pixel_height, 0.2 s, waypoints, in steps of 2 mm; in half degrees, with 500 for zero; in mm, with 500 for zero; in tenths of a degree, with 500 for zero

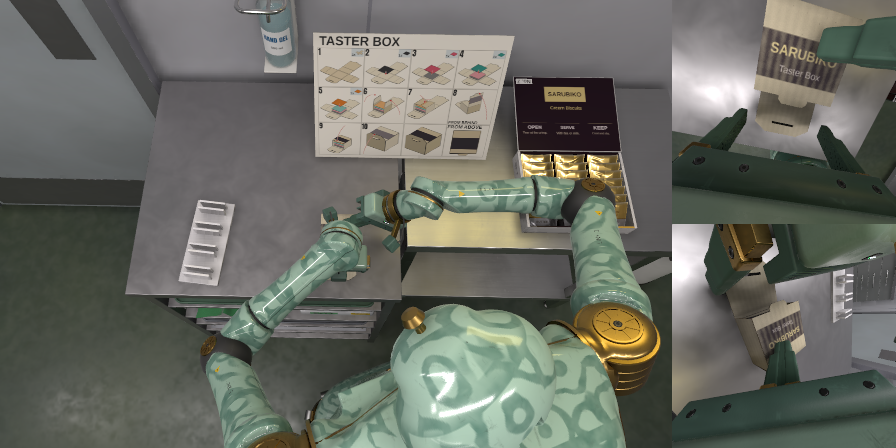R 27 1020 388, -71 70 1, -70 -71 0, 0. L 5 1049 297, -1 100 9, 100 1 -1, 98. Base. Camera 1934, 0 93 36, 100 0 0

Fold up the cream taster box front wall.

R348224455500500499501 L339287436505500499500 B500500501
